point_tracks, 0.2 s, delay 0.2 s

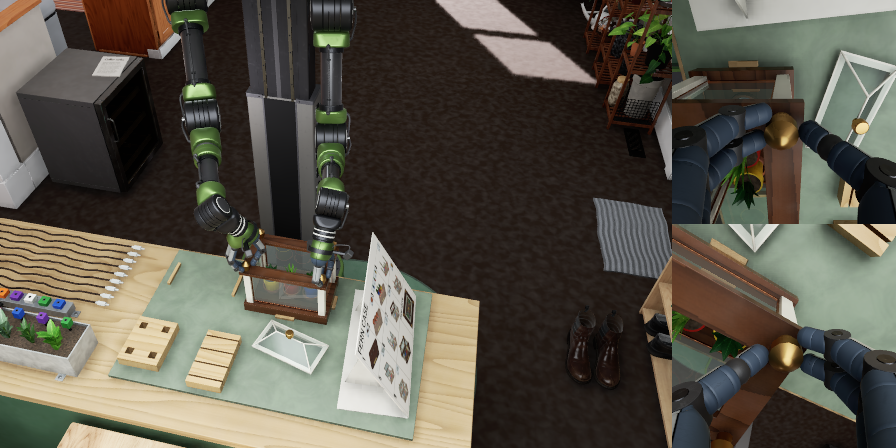R -257 114 1717, -2 72 69, -92 26 -30, 22, tips 0 -20 145, 12 18 146, -12 19 147. L -38 151 1682, -1 72 70, -32 66 -68, 21, tips 0 20 145, 12 -17 146, -12 -20 147. Base. Camera 2301, 1 -72 -69
0: (242.0, 232.8, 1.634)
1: (252.6, 260.5, 1.723)
2: (238.6, 264.5, 1.711)
3: (0.000, -0.020, 0.145)
4: (0.012, 0.018, 0.146)
5: (-0.012, 0.019, 0.147)
10: (321.1, 247.2, 1.598)
11: (318.9, 281.8, 1.668)
12: (323.8, 271.3, 1.696)
13: (0.000, 0.020, 0.145)
14: (0.012, -0.017, 0.146)
15: (-0.012, -0.020, 0.147)
base: (0.000, 0.000, 0.000)

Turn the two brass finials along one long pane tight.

0: (241.8, 232.6, 1.634)
1: (249.5, 261.4, 1.720)
2: (242.0, 263.0, 1.715)
3: (0.000, 0.001, 0.136)
4: (0.012, 0.003, 0.140)
5: (-0.012, 0.002, 0.140)
10: (321.2, 246.8, 1.598)
11: (319.4, 279.3, 1.673)
12: (322.8, 273.8, 1.688)
13: (0.000, 0.010, 0.142)
14: (0.012, -0.010, 0.145)
15: (-0.012, -0.011, 0.144)
